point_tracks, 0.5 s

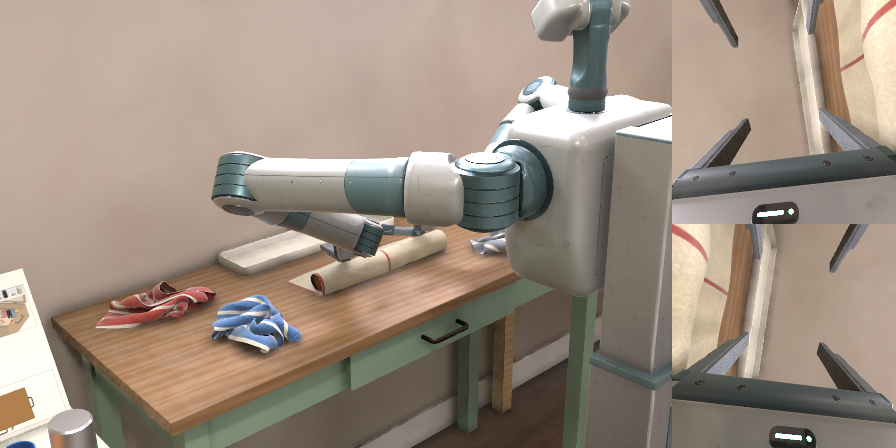R 94 -53 1989, -83 -1 56, -14 -96 -23, 128. L -32 -13 1895, -35 -16 92, 14 97 22, 128. Base. Camera 1622, -4 -94 -34
0: (415.0, 201.6, 1.921)
1: (376.4, 230.3, 2.006)
2: (368.6, 172.9, 1.972)
10: (339.3, 225.5, 1.785)
11: (325.8, 247.2, 1.912)
12: (316.9, 187.0, 1.879)
base: (0.000, 0.000, 0.000)

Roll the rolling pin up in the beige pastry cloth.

0: (431.0, 203.4, 1.879)
1: (390.7, 232.5, 1.964)
2: (383.2, 173.9, 1.930)
10: (354.9, 228.5, 1.742)
11: (339.9, 250.2, 1.869)
12: (331.2, 188.7, 1.836)
